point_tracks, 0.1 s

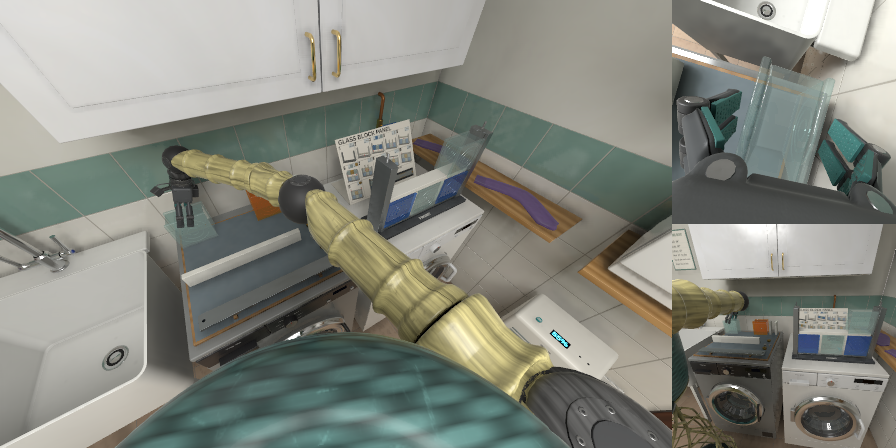R -573 -30 845, -32 76 57, -49 -65 58, 105. Base. Head -8 48. Camera 1593, 0 -67 -75
0: (180.7, 188.1, 0.776)
1: (184.9, 225.8, 0.809)
2: (181.5, 205.0, 0.881)
base: (0.000, 0.000, 0.000)
head: (-0.141, 0.841)

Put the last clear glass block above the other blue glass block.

0: (182.6, 190.2, 0.785)
1: (186.7, 227.4, 0.818)
2: (183.2, 206.6, 0.890)
head: (-0.141, 0.840)
